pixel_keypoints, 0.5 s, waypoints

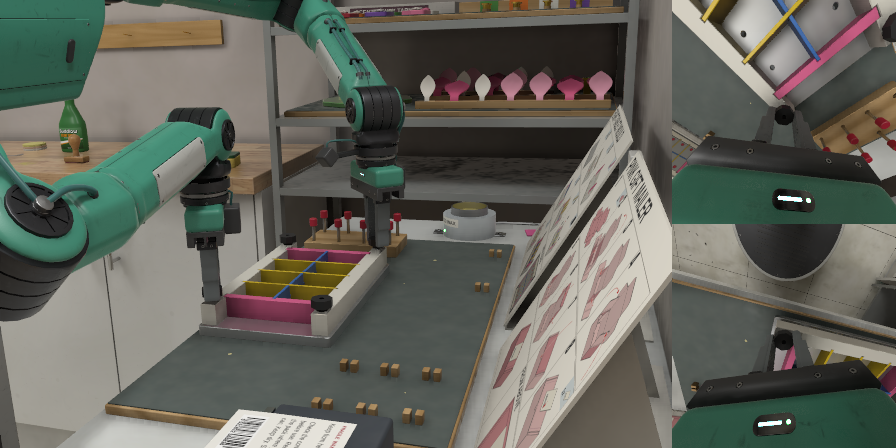R -168 86 1016, 4 97 25, -12 -25 96, 26. L 68 20 1224, 4 97 26, -36 -23 91, 26. Base. Camera 1231, -4 -97 -25

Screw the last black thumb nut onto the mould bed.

R370465500372594517385590484 L538411499544517487536521510 B500500500
